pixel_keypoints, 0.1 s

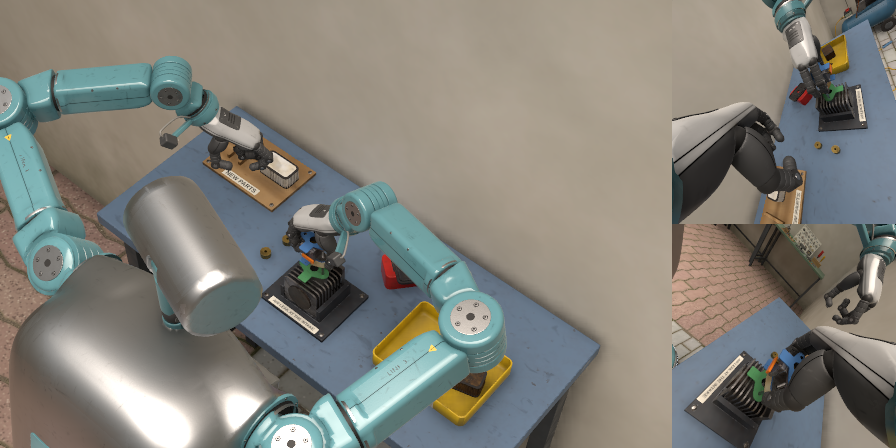R -38 51 1939, 0 62 79, -78 -50 39, 49, tips 16 14 125, 21 78 126, 4 78 126. L -167 -96 1981, -1 62 78, -100 -2 1, 16, tips 17 -25 107, 17 -69 108, 7 -43 74. Base. Camera 1680, 1 -63 -78

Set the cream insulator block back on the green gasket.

R476486507490562508465538505t501511499i499493499m501497499 Lt500500500i500500500m500500500 B500500500
